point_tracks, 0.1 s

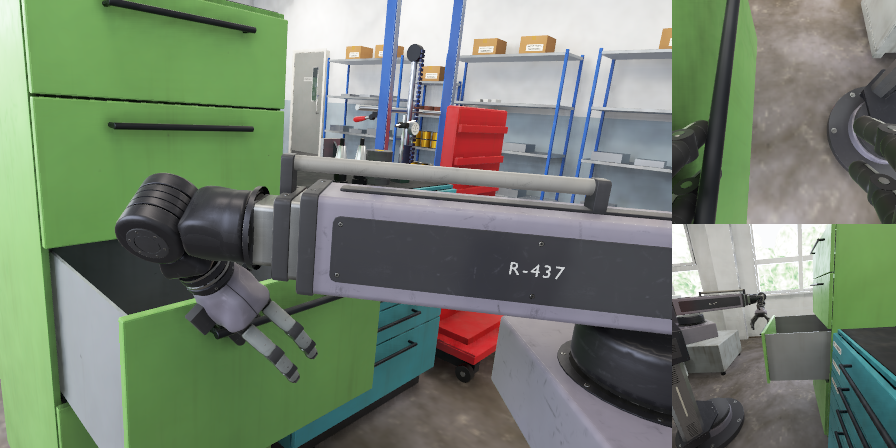R -87 162 635, 37 68 63, 71 23 -66, 100, tips 18 -58 146, 18 58 147, -18 58 147, -18 -57 146. Camera 1047, 7 -97 -24
0: (225.0, 290.1, 0.559)
1: (244.8, 326.1, 0.675)
2: (300.2, 361.3, 0.595)
3: (0.018, -0.058, 0.146)
4: (0.018, 0.058, 0.147)
5: (-0.018, 0.058, 0.147)
6: (-0.018, -0.057, 0.146)

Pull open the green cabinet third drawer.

0: (225.7, 271.3, 0.553)
1: (246.1, 311.1, 0.667)
2: (301.3, 344.1, 0.589)
3: (0.018, -0.056, 0.146)
